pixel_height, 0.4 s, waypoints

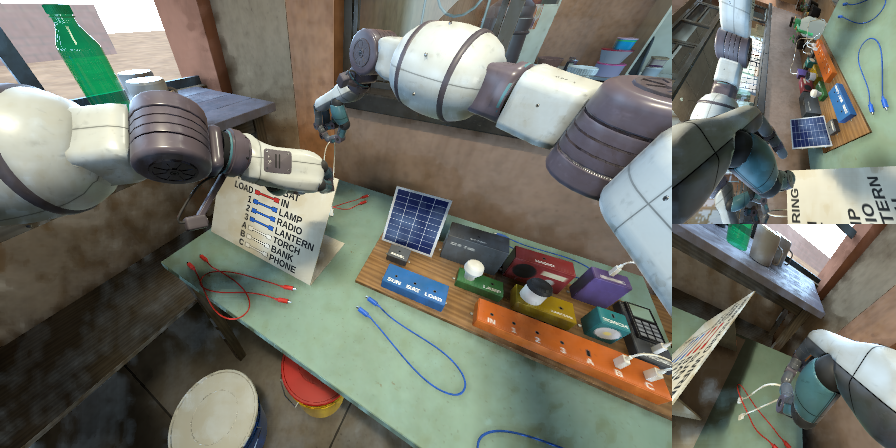R -14 292 700, 0 100 0, -72 0 70, 0, tips 24 49 134, 28 65 136, 9 56 79. L -50 273 421, 15 69 71, -99 13 8, 11, tips 22 -36 153, 24 -81 155, 9 -54 92. Base. Camera 578, 0 66 75, 100 0 0

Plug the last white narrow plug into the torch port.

R331117354501500500500t501505497i501495498m500500500 L311187306500500500501t500500500i500500500m500500500 B500500500
